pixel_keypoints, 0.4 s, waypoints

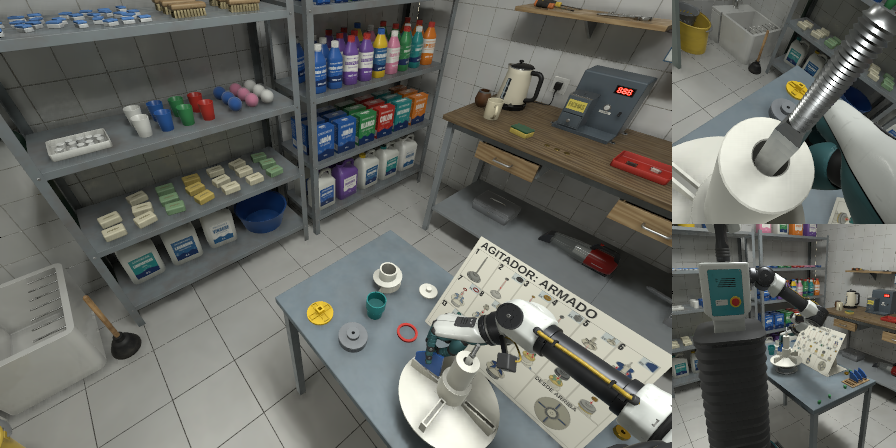R 223 299 725, -23 81 54, -82 -46 35, 0, tips 14 55 120, 29 55 127, 5 39 118, -10 42 59, -21 41 53. Base. Head -18 42. Camera 847, 1 -75 -66

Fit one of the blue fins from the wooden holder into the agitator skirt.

R620651498600703503592695503t505518490i490481492m500499499r500500500l500500500 B500500500
